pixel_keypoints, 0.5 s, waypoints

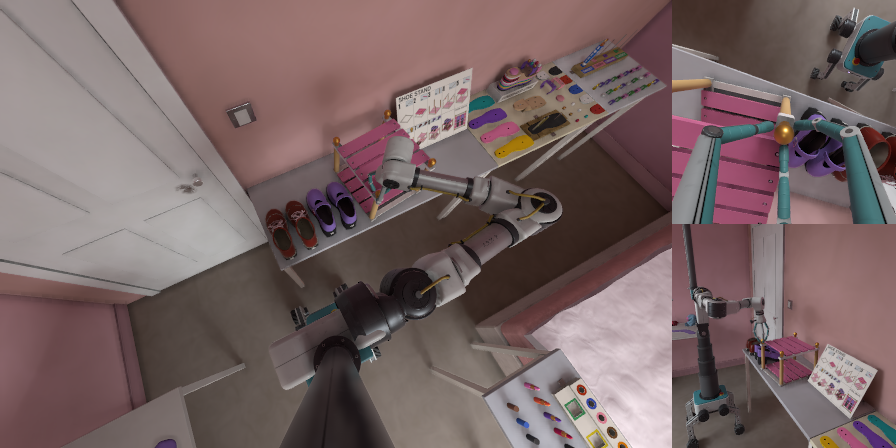R 167 -118 1030, -3 28 96, -96 25 -11, 35, tips 0 -24 198, 22 11 199, -21 12 198. Base. Camera 1166, 0 -36 -93

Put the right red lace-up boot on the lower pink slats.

R555407381555430396538436394t500498501i501502501m498501501 B500500500
